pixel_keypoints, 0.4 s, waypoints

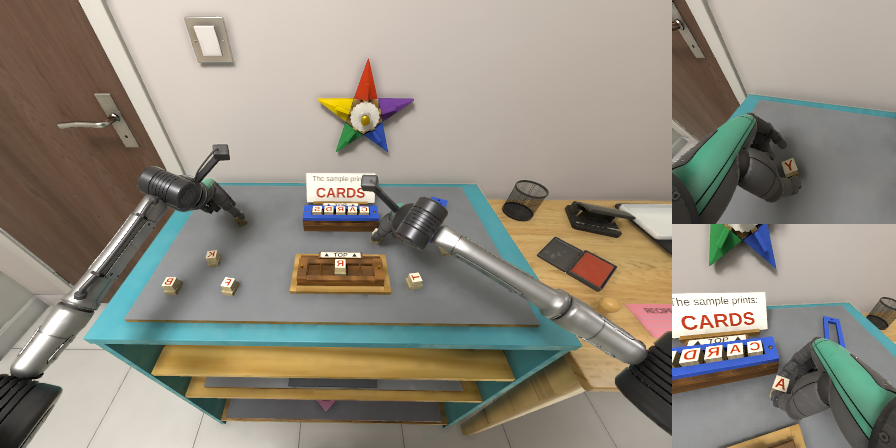R 100 21 608, -39 47 79, 56 -56 61, 7, tips 15 31 124, 15 61 126, 7 44 71, -10 40 63, -21 40 57. L -251 -39 643, 38 45 80, 59 55 -59, 28, tips 15 -17 125, 15 -77 126, 7 -44 74, -10 -40 66, -21 -39 60. Base. Head 1 36. Camera 473, 0 -73 -69

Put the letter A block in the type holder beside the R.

R575456444539506452543498447t501515495i502486495m500500496r500500496l500500497 L360432500401482503396469496t500500500i500500500m500500500r500499499l500500500 E500499
